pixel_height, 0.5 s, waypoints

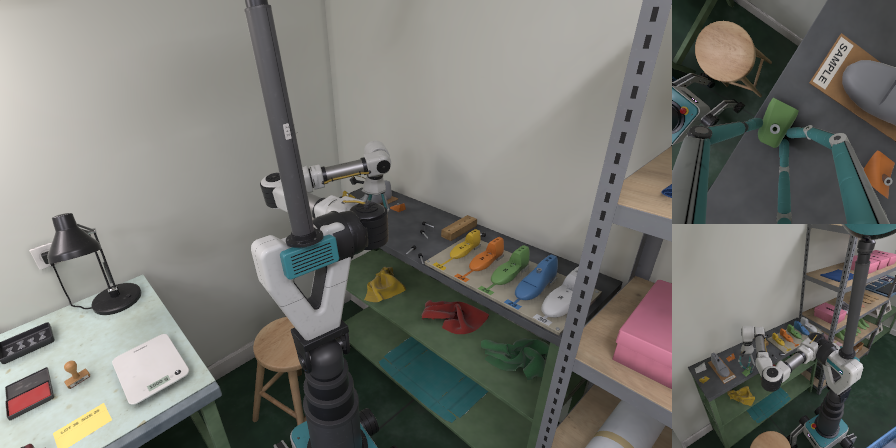R 69 806 1416, -9 99 8, 76 1 65, 30, tips 0 -43 200, 9 6 200, -9 6 200. Base. Camera 813, -4 49 87, 100 9 0

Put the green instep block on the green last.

R406218076498446497485t500509499i495492497m504494498 B500500500
